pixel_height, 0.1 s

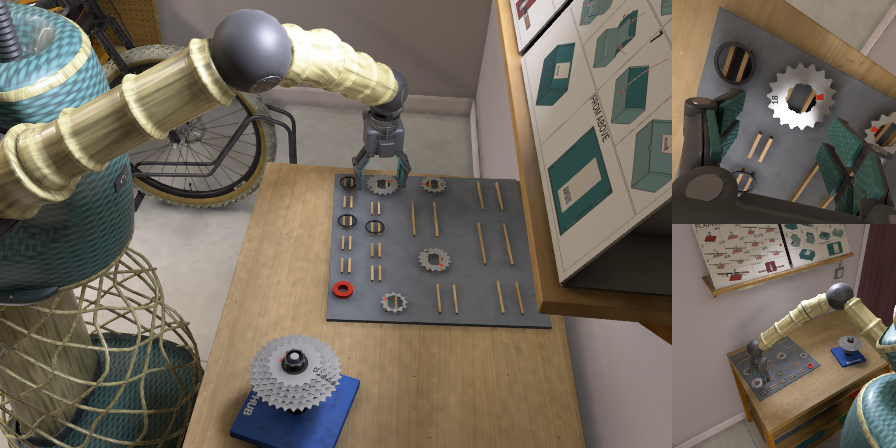R 112 988 1238, -1 100 -1, 99 1 12, 84. Camera 1044, 1 67 74, 100 -1 0

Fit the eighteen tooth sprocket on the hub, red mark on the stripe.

R382175043501515499500
